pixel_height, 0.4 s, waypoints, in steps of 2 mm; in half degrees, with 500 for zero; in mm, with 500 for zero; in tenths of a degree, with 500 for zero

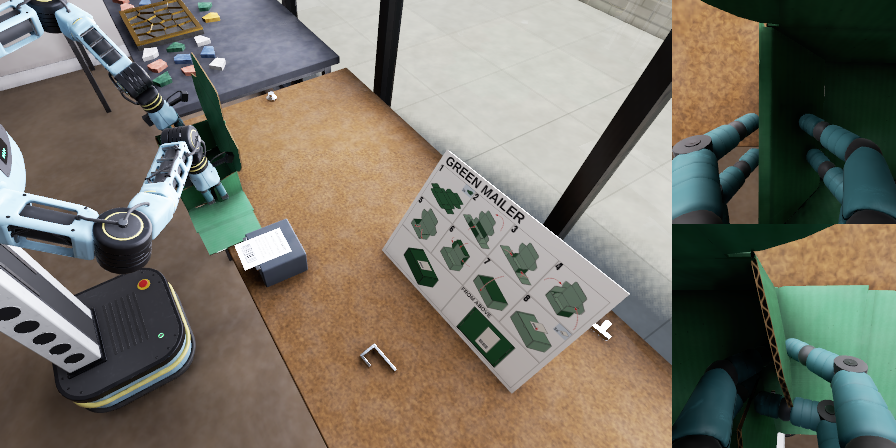R -330 828 737, 14 99 10, 49 2 -87, 0, tips 18 -5 130, 19 7 129, -19 -16 106, -19 -32 132. L -464 789 938, 24 96 14, 50 0 -87, 33, tips 19 21 132, 19 -29 132, -19 -28 132, -19 30 132. Base. Camera 1629, 0 79 61, 100 1 0

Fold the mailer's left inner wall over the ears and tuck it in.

R219199395497501500500t501519490i500464472m500495495r500506500 L182136420500500500474t500493498i500512498m500512498r500489498 B500500500
